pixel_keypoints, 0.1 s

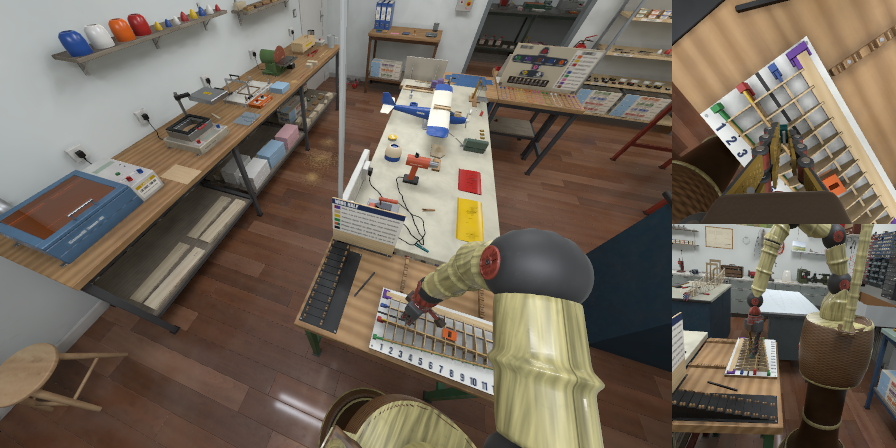R 285 367 912, -1 62 78, 78 -49 39, 11. Base. Camera 1041, 0 -62 -78

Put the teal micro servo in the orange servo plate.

R589625494577643498581639491 B500500500
